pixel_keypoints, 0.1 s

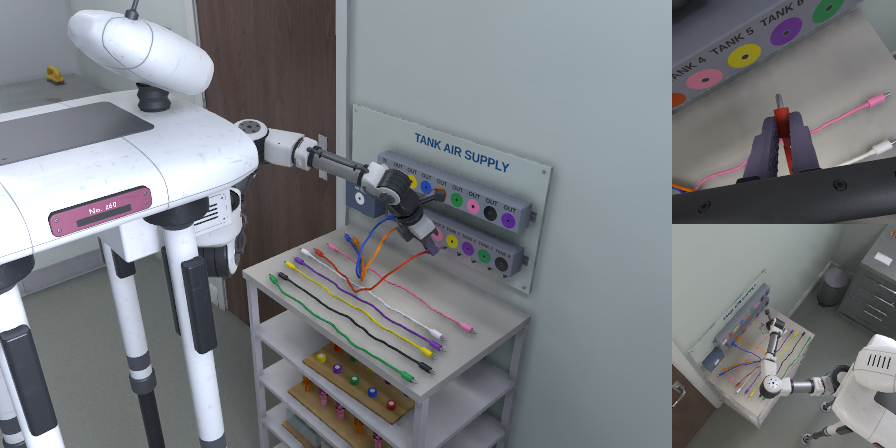R 236 60 1513, 47 65 60, 42 43 -80, 12. Base. Camera 924, 0 -88 -47

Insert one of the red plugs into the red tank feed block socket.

R570481518585522518590527526
